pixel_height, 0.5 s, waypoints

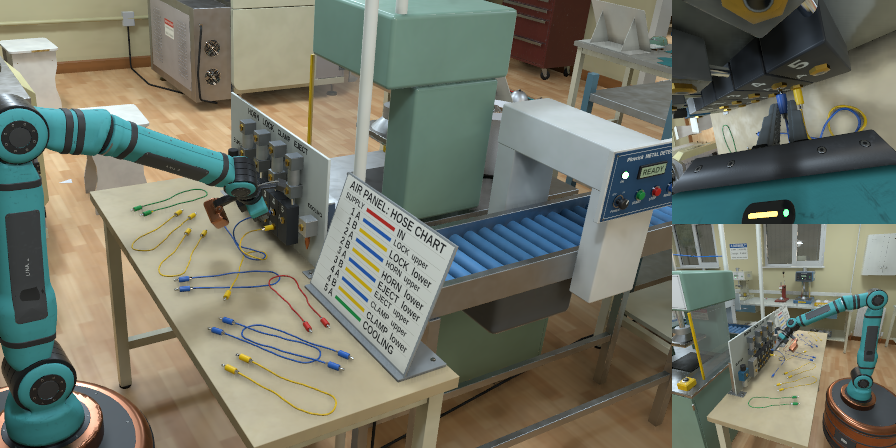R -155 877 1842, 21 74 64, 42 53 -74, 12. Camera 984, 2 44 90, 100 -5 0

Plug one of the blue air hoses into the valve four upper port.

R268211104503504496488
